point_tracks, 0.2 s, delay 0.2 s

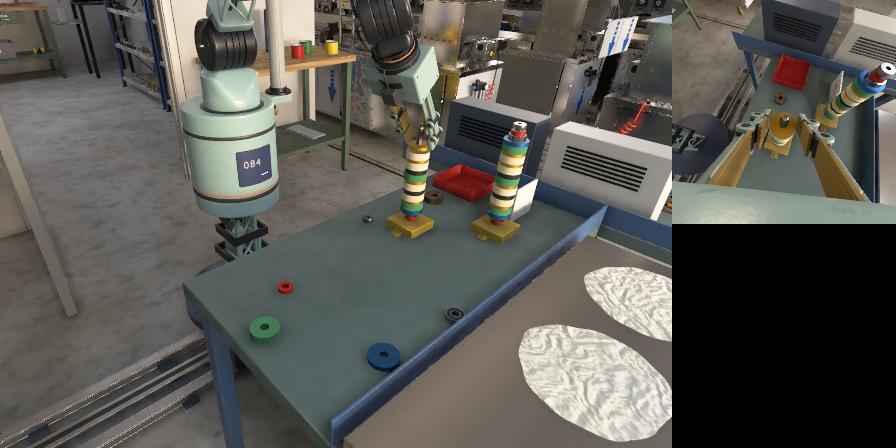R 198 -209 1031, 34 46 82, 79 33 -51, 51. Camera 609, 2 -85 -52
0: (408.6, 99.3, 0.932)
1: (405.6, 131.1, 1.049)
2: (432.5, 138.0, 1.012)

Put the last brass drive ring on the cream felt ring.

0: (408.2, 102.2, 0.936)
1: (402.7, 133.3, 1.056)
2: (434.9, 141.5, 1.012)
